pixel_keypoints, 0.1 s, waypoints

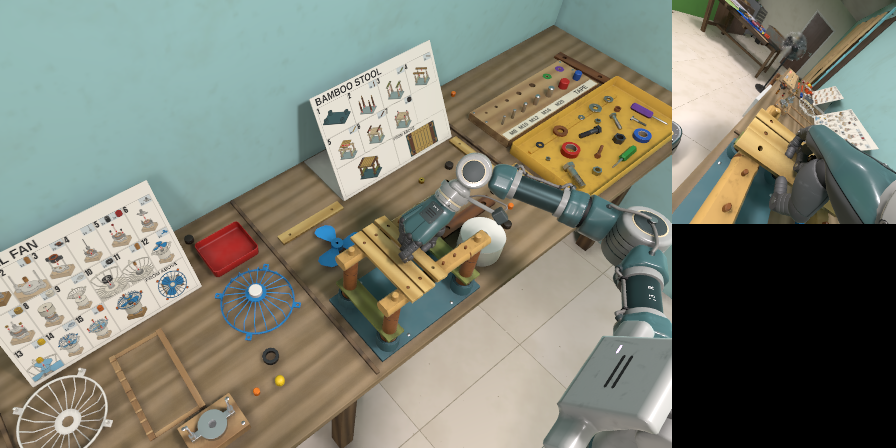R 169 68 1174, -17 64 75, -78 37 -50, 14, tips 17 26 106, 18 68 107, 6 43 71, -9 40 63, -21 38 55. Base. Camera 1181, 0 -61 -80

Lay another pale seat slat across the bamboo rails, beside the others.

R594492500582542499573550501t500501499i500498499m500500500r500500500l501500500 B500500500
